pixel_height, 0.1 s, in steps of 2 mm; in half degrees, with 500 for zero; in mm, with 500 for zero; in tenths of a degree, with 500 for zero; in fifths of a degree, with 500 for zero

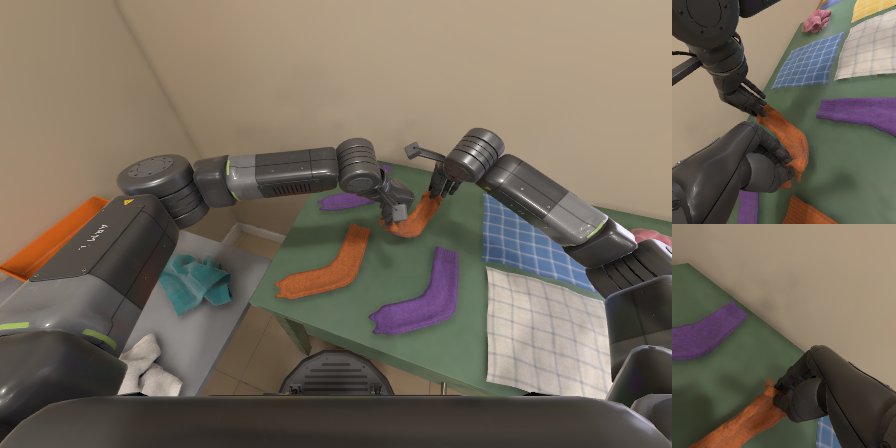R 260 450 445, 0 100 0, 34 0 94, 0, tips 15 37 124, 21 49 125, 3 48 126, -12 47 122, -28 49 109. L 133 450 349, 0 100 0, -88 0 -48, 0, tips 16 -41 125, 21 -55 127, 3 -51 126, -12 -47 122, -27 -49 109. Base. Head 0 52. Camera 1414, 0 80 60, 100 0 0

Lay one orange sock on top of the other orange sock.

R423198481500500500500t504531486i498482492m501491495r500500500l500500500 L379227481499500500500t504469485i499520491m502510495r500500500l500500500 B500500500
